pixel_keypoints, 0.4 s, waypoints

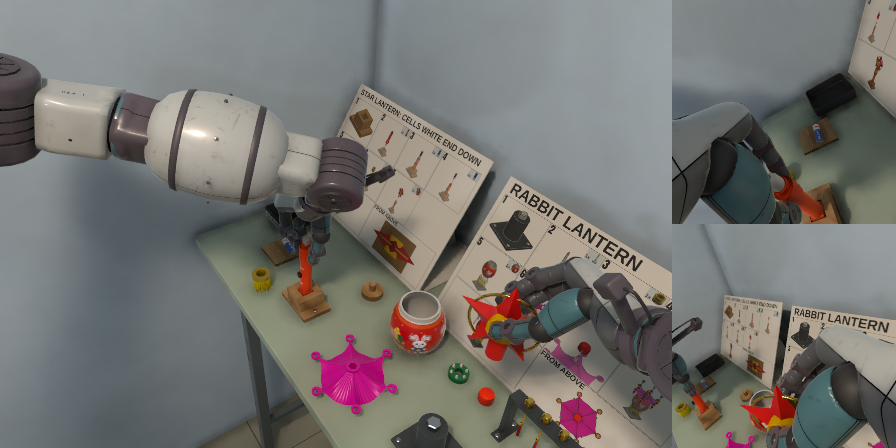R 216 114 667, -63 36 69, 46 -54 70, 28, tips 22 32 153, 30 80 154, 6 80 154. L -58 44 966, -1 79 61, 64 47 -60, 14, tips 22 -32 153, 24 -78 154, 9 -56 78. Base. Camera 770, 0 -79 -61

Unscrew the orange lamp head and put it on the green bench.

R763595500667647508674621492t503523494i500484495m500493497 L464453501467547494467524507t500504500i499492500m500502511
